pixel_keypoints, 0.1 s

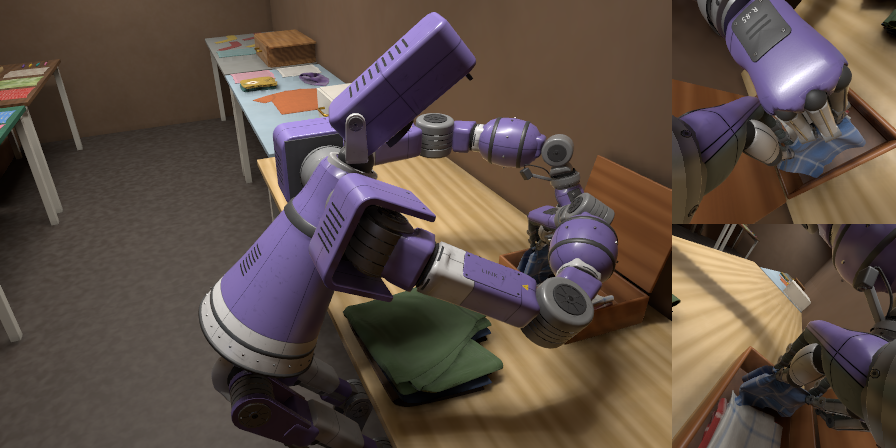R 486 49 1269, 13 67 73, -35 -66 67, 0, tips 14 41 124, 22 52 126, 4 51 125, -13 48 122. L 562 34 1288, 13 68 73, -34 -66 67, 0, tips 16 -38 125, 22 -51 126, 4 -48 124, -12 -47 122. Base. Camera 820, -5 -87 -49

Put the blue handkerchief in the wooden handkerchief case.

R710488491706545489701536489t505532483i497480490m501490495r500500499 L741479490729526489735534489t503467483i497520491m501507496r500499500 B500500500
